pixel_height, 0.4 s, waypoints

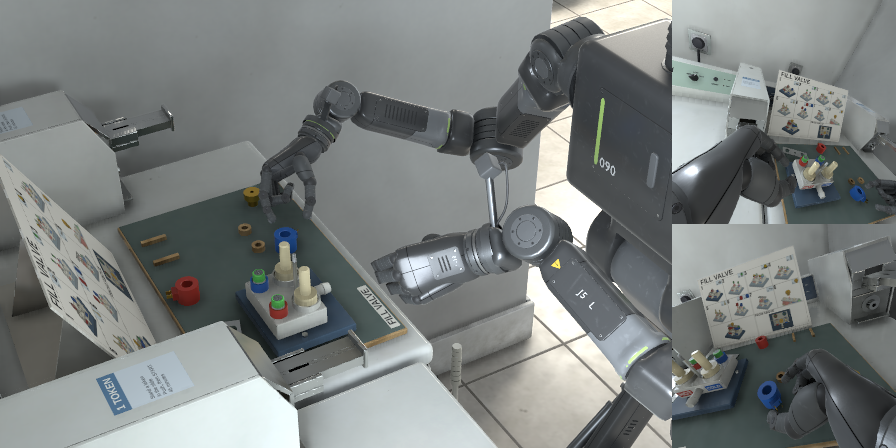R -113 1085 1523, 10 61 -79, -99 0 -13, 27, tips 15 18 125, 15 76 126, 6 44 74, -10 41 66, -22 39 59. L 43 927 1185, -43 58 69, 85 0 53, 6, tips 15 -31 124, 15 -63 126, 6 -43 74, -10 -40 66, -21 -39 59. Base. Camera 1141, -2 59 81, 100 3 0

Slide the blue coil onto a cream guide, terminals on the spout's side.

R283233039500499500499t500500500i500500500m500500500r500500500l500500500 L389260214500500500501t500500500i500500499m500500500r500500500l500500500 B500500500
